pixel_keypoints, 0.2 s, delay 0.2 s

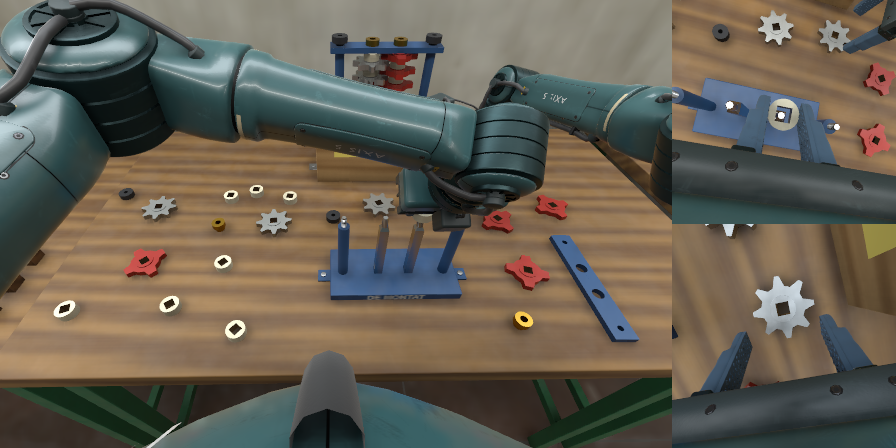R 238 -86 675, -26 66 71, 9 -71 69, 70. L 127 -23 461, -2 15 99, 100 -1 2, 29. Base. Camera 480, 0 -70 -72

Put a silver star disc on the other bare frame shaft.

R639388541611477538605436534 L612470559590495544576496545 B500500500
